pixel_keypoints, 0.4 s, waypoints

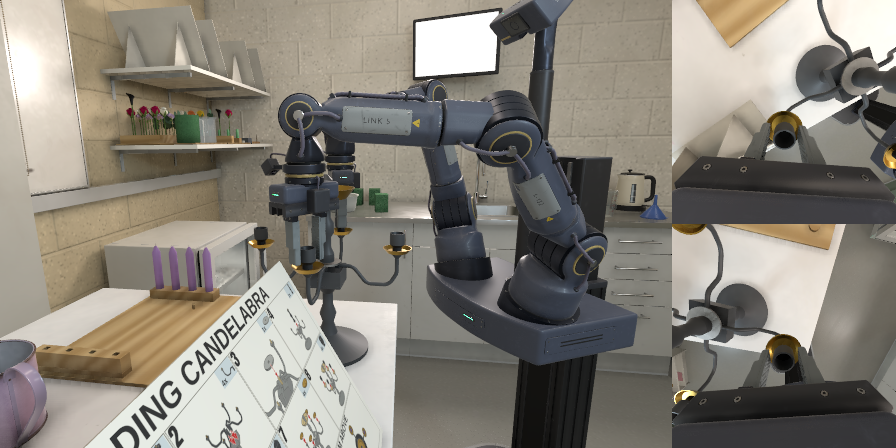R 11 -9 933, 1 98 20, -11 -20 97, 39. L -49 51 662, 1 98 20, 74 -15 66, 39. Base. Camera 1330, -1 -98 -20

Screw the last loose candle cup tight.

R503417500514495513494492487 L468437500473536513466550485 B500501500
